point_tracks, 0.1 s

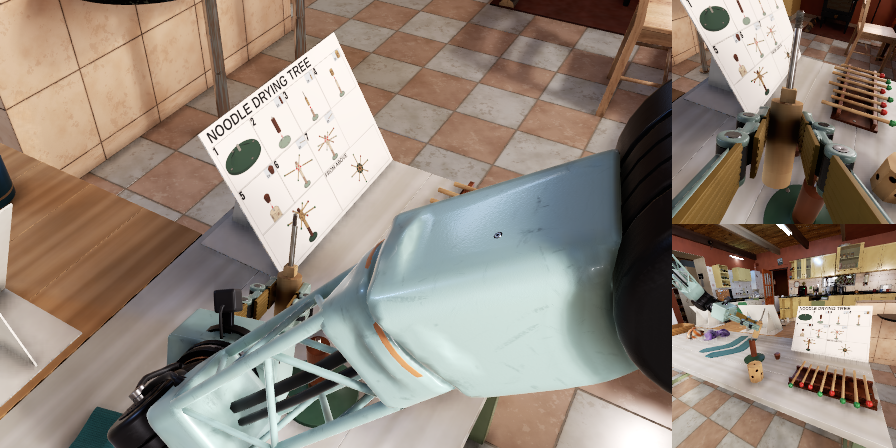R -69 99 884, 21 -25 94, 97 17 -17, 32. Camera 856, 0 -74 -67
0: (255.9, 331.9, 0.771)
1: (266.5, 292.1, 0.888)
2: (302.9, 299.2, 0.879)

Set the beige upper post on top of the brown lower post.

0: (253.7, 352.2, 0.760)
1: (283.7, 293.2, 0.864)
2: (310.2, 301.8, 0.853)
